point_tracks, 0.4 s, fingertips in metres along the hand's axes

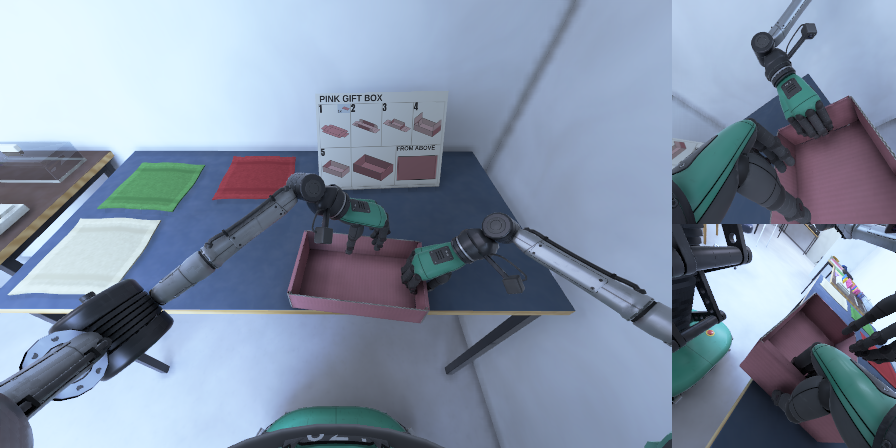R 197 154 596, -5 67 74, -100 3 -9, 2, tips 18 39 123, 18 57 124, 4 55 123, -12 58 120, -27 56 109. L 86 48 581, 20 65 73, -97 22 7, 48, tips 15 11 123, 21 -53 126, 4 -51 126, -12 -52 122, -28 -53 110. Base. Head 0 44. Camera 576, 0 -67 -74
0: (435.9, 259.4, 0.507)
1: (423.1, 288.1, 0.597)
2: (413.9, 288.6, 0.595)
3 thumb: (0.018, 0.039, 0.123)
4 index: (0.018, 0.057, 0.124)
5 middle: (0.004, 0.055, 0.123)
6 ring: (-0.012, 0.058, 0.120)
7 little: (-0.027, 0.056, 0.109)
10: (367.1, 207.4, 0.493)
11: (358.1, 246.9, 0.584)
12: (387.2, 240.5, 0.579)
13 thumb: (0.015, 0.011, 0.123)
14 index: (0.021, -0.053, 0.126)
15 middle: (0.004, -0.051, 0.126)
16 ring: (-0.012, -0.052, 0.122)
17 little: (-0.028, -0.053, 0.110)
base: (0.000, 0.000, 0.000)
head: (0.000, 0.769)

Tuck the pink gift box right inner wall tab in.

0: (435.7, 260.3, 0.510)
1: (422.4, 288.8, 0.599)
2: (414.2, 289.2, 0.597)
3 thumb: (0.019, 0.065, 0.110)
4 index: (0.019, 0.038, 0.116)
5 middle: (0.004, 0.051, 0.121)
6 ring: (-0.012, 0.057, 0.120)
10: (395.7, 205.7, 0.505)
11: (386.3, 243.8, 0.596)
12: (411.0, 237.7, 0.591)
13 thumb: (0.015, 0.003, 0.125)
14 index: (0.021, -0.051, 0.126)
15 middle: (0.004, -0.050, 0.126)
16 ring: (-0.012, -0.051, 0.122)
head: (0.003, 0.767)
